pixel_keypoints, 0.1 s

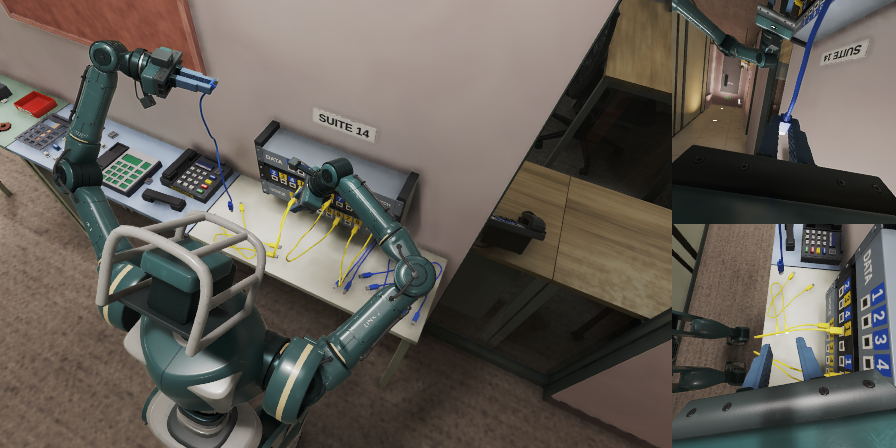R -110 -60 1083, -54 30 79, 19 -87 45, 34. L -285 -308 862, 96 25 14, 13 -81 58, 14. Base. Camera 1929, 4 -59 -81

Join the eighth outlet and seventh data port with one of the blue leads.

R472439512447471509454449511 L323240463381258452377267461
